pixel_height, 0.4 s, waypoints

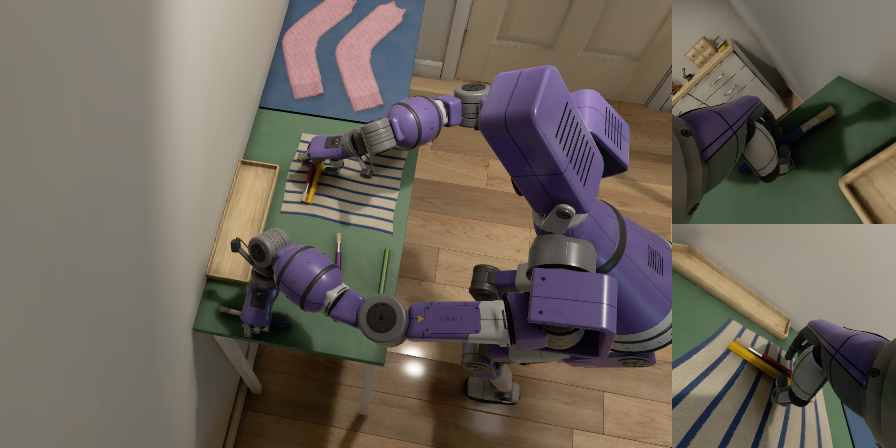R -66 1375 815, -20 98 5, -96 -20 21, 16, tips 17 25 106, 17 68 108, 7 44 74, -10 41 66. L -201 1407 435, 0 100 0, 28 0 96, 3, tips 18 -33 106, 18 -59 107, 6 -44 71, -10 -40 63. Base. Camera 1402, -1 90 43, 100 2 0

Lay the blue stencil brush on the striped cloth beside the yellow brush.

R319150051499500495501t500500500i500499500m500500500r500500500 L257307037499512502497t500497499i500503499m500500496r500500496 B500500500
